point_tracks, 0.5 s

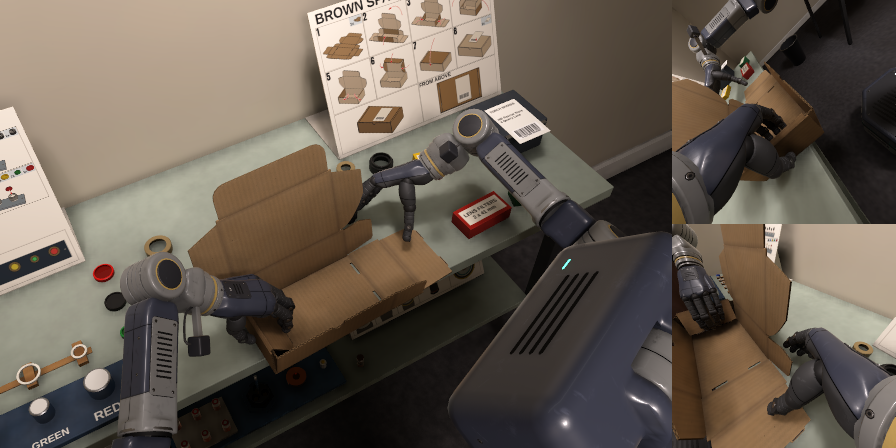R 76 4 1195, -27 94 21, -93 -31 20, 92, tips 8 -7 123, 21 100 125, 4 100 126, -12 100 122, -28 99 105. L -120 177 1073, 9 63 78, -92 35 -18, 42, tips 16 -28 123, 21 -86 125, 4 -84 125, -13 -79 122, -27 -80 109. Base. Camera 1758, -2 -65 -76
0: (396.8, 161.3, 1.170)
1: (406.8, 235.0, 1.184)
2: (348.4, 215.4, 1.206)
3: (0.008, -0.007, 0.123)
4: (0.021, 0.100, 0.125)
5: (0.004, 0.100, 0.126)
6: (-0.012, 0.100, 0.122)
7: (-0.028, 0.099, 0.105)
10: (246.7, 292.2, 0.980)
11: (242.8, 339.9, 1.068)
12: (278.6, 325.5, 1.079)
13: (0.016, -0.028, 0.123)
14: (0.021, -0.086, 0.125)
15: (0.004, -0.084, 0.125)
16: (-0.013, -0.079, 0.122)
17: (-0.027, -0.080, 0.109)
base: (0.000, 0.000, 0.000)

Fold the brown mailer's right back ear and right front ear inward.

0: (398.3, 157.0, 1.159)
1: (413.6, 231.1, 1.164)
2: (358.0, 214.3, 1.213)
3: (0.014, -0.006, 0.124)
4: (0.022, 0.100, 0.125)
7: (-0.028, 0.100, 0.104)
10: (246.5, 294.1, 0.984)
11: (246.7, 340.1, 1.072)
12: (273.5, 329.4, 1.081)
13: (0.015, -0.032, 0.122)
14: (0.021, -0.081, 0.125)
15: (0.004, -0.082, 0.125)
16: (-0.013, -0.078, 0.122)
